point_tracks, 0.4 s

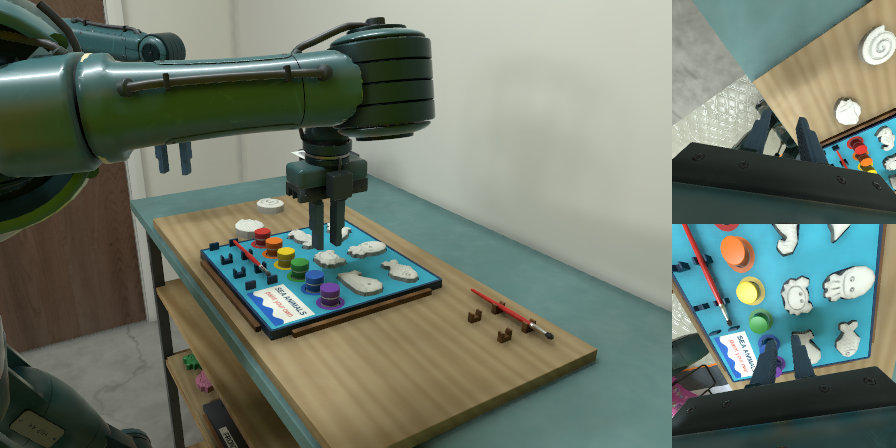R -14 22 835, -1 92 38, 86 -18 47, 20. L -303 -107 1045, -1 93 38, 97 10 -22, 35. Base. Camera 431, 1 -93 -38
0: (326.3, 160.6, 0.789)
1: (314.1, 240.5, 0.825)
2: (337.4, 235.2, 0.844)
10: (167.2, 101.8, 1.000)
11: (187.5, 167.2, 1.039)
12: (160.9, 165.0, 1.052)
base: (0.000, 0.000, 0.000)

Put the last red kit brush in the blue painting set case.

0: (399.8, 168.9, 0.755)
1: (384.1, 252.1, 0.791)
2: (406.7, 246.3, 0.810)
10: (167.4, 102.0, 1.000)
11: (187.6, 167.3, 1.039)
12: (161.0, 165.2, 1.052)
